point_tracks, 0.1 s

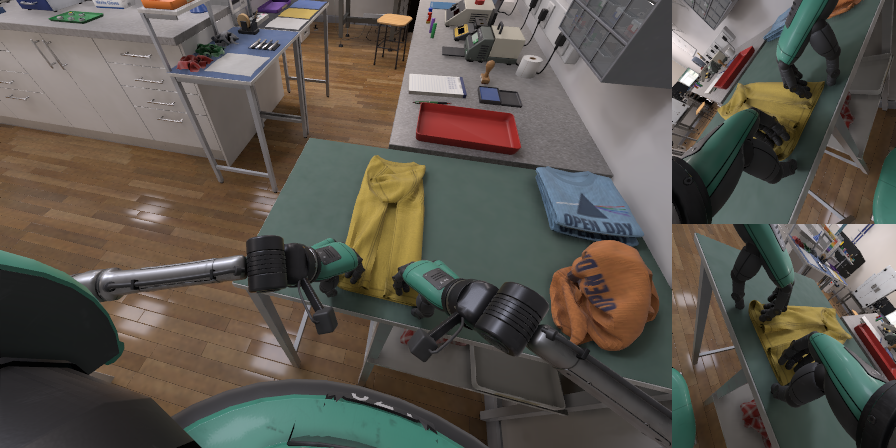R 139 146 519, -2 58 82, -41 -75 52, 31, tips 15 24 125, 21 70 125, 4 70 125, -13 71 122, -28 73 109. L 13 120 540, 7 59 81, -78 53 -32, 31, tips 15 -24 125, 21 -70 126, 4 -70 125, -13 -71 122, -27 -72 110. Base. Head 15 50. Camera 1414, -1 -62 -78
0: (425.9, 272.5, 0.421)
1: (415.3, 311.5, 0.505)
2: (400.5, 287.6, 0.532)
3: (0.015, 0.024, 0.125)
4: (0.021, 0.070, 0.125)
5: (0.004, 0.070, 0.125)
6: (-0.013, 0.071, 0.122)
7: (-0.028, 0.073, 0.109)
10: (338.0, 253.6, 0.443)
11: (331.5, 291.2, 0.532)
12: (351.5, 275.6, 0.548)
13: (0.015, -0.024, 0.125)
14: (0.021, -0.070, 0.126)
15: (0.004, -0.070, 0.125)
16: (-0.013, -0.071, 0.122)
17: (-0.027, -0.072, 0.110)
base: (0.000, 0.000, 0.000)
head: (0.263, 0.872)

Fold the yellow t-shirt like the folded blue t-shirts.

0: (425.7, 272.8, 0.422)
1: (415.1, 311.6, 0.506)
2: (400.6, 288.1, 0.533)
3: (0.015, 0.025, 0.125)
4: (0.021, 0.069, 0.125)
5: (0.004, 0.069, 0.125)
6: (-0.013, 0.069, 0.122)
7: (-0.028, 0.072, 0.109)
10: (338.1, 253.8, 0.443)
11: (331.8, 291.3, 0.532)
12: (351.4, 276.0, 0.548)
13: (0.015, -0.025, 0.125)
14: (0.021, -0.068, 0.126)
15: (0.004, -0.069, 0.125)
16: (-0.013, -0.070, 0.122)
17: (-0.027, -0.071, 0.110)
